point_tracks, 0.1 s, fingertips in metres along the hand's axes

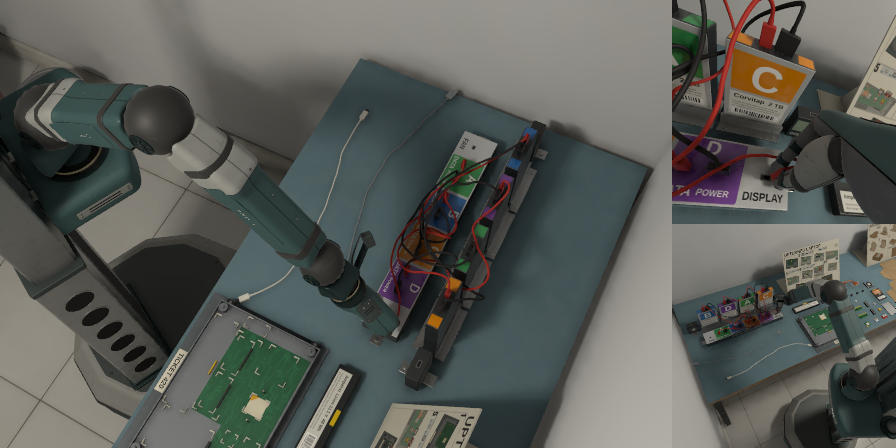R 92 173 1443, 16 16 97, 62 75 -23, 0, tips 4 38 125, 18 48 125, 6 45 65. Base. Camera 1431, -7 -44 -89
0: (377.1, 311.7, 1.327)
1: (380.5, 310.9, 1.446)
2: (387.3, 319.1, 1.441)
3 thumb: (0.004, 0.038, 0.125)
4 index: (0.018, 0.048, 0.125)
5 middle: (0.006, 0.045, 0.065)
base: (0.000, 0.000, 0.000)

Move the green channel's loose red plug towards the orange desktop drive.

0: (377.1, 311.8, 1.327)
1: (380.6, 311.0, 1.446)
2: (387.4, 319.3, 1.442)
3 thumb: (0.016, 0.049, 0.123)
4 index: (0.019, 0.042, 0.122)
5 middle: (0.006, 0.044, 0.065)
